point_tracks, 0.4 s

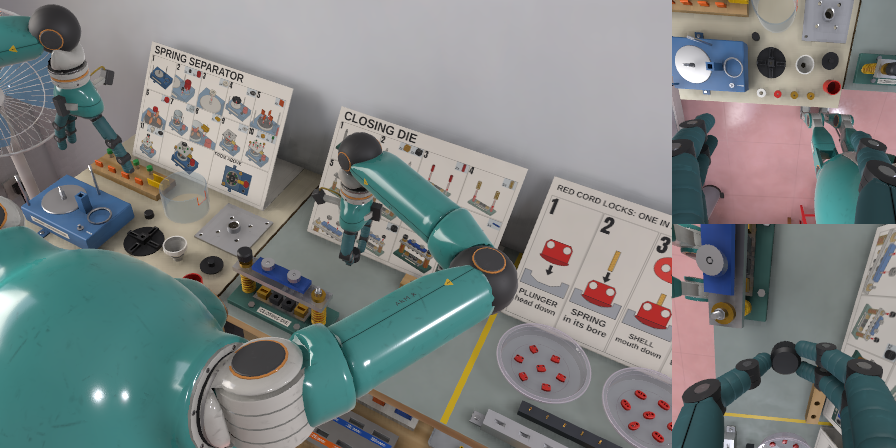R 32 52 1131, -3 71 71, 33 -66 68, 21, tips 0 -20 145, 12 19 146, -12 18 147. L -433 -130 1067, -2 71 70, 87 36 -33, 126, tips 0 75 145, 12 -74 147, -12 -74 147. Base. Camera 1794, 3 -71 -70
0: (355.3, 204.4, 1.046)
1: (348.5, 257.9, 1.117)
2: (355.1, 242.9, 1.145)
3: (0.000, -0.020, 0.145)
4: (0.012, 0.019, 0.146)
5: (-0.012, 0.018, 0.147)
10: (75.8, 93.3, 0.982)
11: (125.4, 164.0, 1.042)
12: (65.6, 138.4, 1.091)
13: (0.000, 0.075, 0.145)
14: (0.012, -0.074, 0.147)
15: (-0.012, -0.074, 0.147)
base: (0.000, 0.000, 0.000)

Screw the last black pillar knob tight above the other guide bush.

0: (332.7, 219.0, 1.023)
1: (333.3, 270.0, 1.098)
2: (328.3, 259.8, 1.116)
3: (0.000, -0.010, 0.142)
4: (0.012, 0.012, 0.144)
5: (-0.012, 0.011, 0.144)
10: (75.8, 93.3, 0.982)
11: (125.4, 163.9, 1.042)
12: (65.5, 138.4, 1.091)
